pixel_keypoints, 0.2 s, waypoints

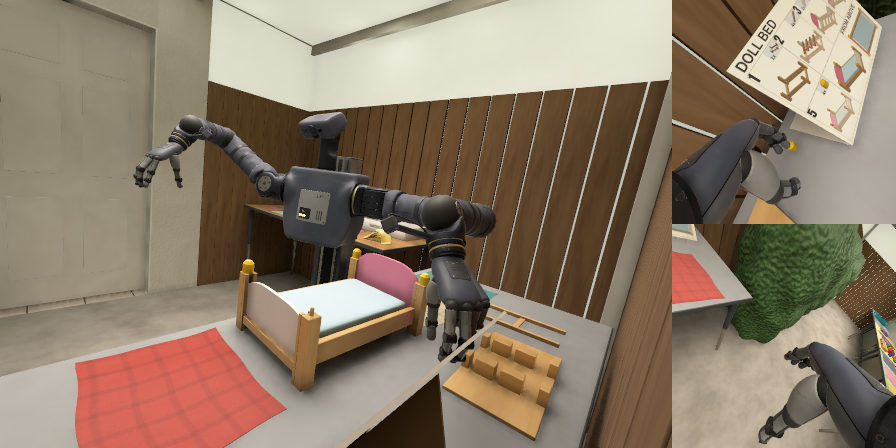R -542 -125 950, -13 98 16, -44 9 -90, 96, tips 15 -12 123, 21 106 124, 4 106 125, -13 107 122, -28 104 102. L 167 191 487, -13 98 17, -11 -18 98, 44, tips 15 -17 124, 24 -77 126, 6 -76 125, -10 -40 66, -21 -39 60. Base. Camera 390, 13 -98 -16

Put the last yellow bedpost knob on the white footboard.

R329381500 L639605444613696447637737441t500500500i500500500m500500500r500500499l500500500
